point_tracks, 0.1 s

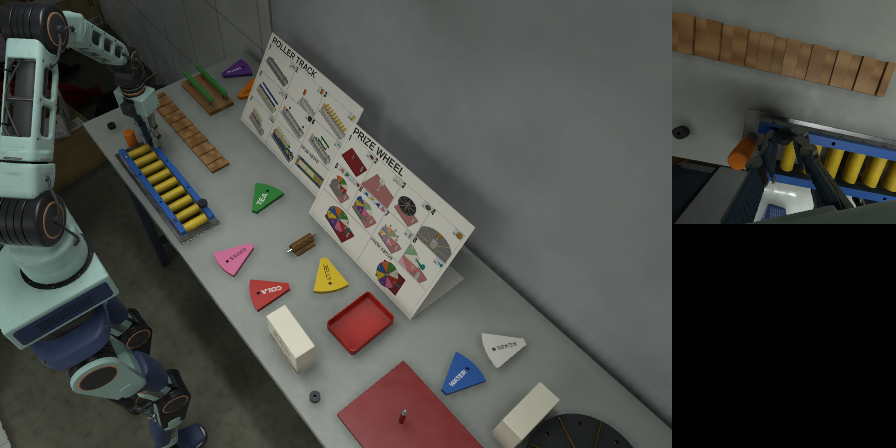R -545 -253 1606, -1 59 81, 91 34 -23, 23. Base. Camera 1223, 1 -59 -80
0: (139.1, 106.4, 1.509)
1: (144.4, 135.3, 1.611)
2: (156.5, 139.6, 1.601)
base: (0.000, 0.000, 0.000)

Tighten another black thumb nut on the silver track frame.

0: (139.5, 106.6, 1.510)
1: (148.2, 134.4, 1.614)
2: (153.3, 140.9, 1.599)
